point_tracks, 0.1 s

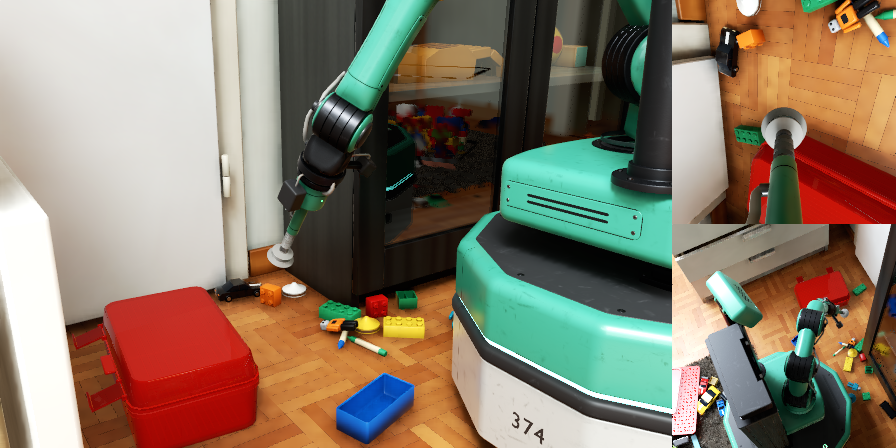R -90 54 1025, -36 70 62, 59 69 -43, 40. Camera 548, 0 -95 -33
0: (303.9, 203.0, 0.951)
1: (269.3, 243.3, 1.038)
2: (289.7, 269.7, 1.012)

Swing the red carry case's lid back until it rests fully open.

0: (252.1, 202.1, 0.915)
1: (199.7, 247.0, 0.972)
2: (224.8, 274.4, 0.956)
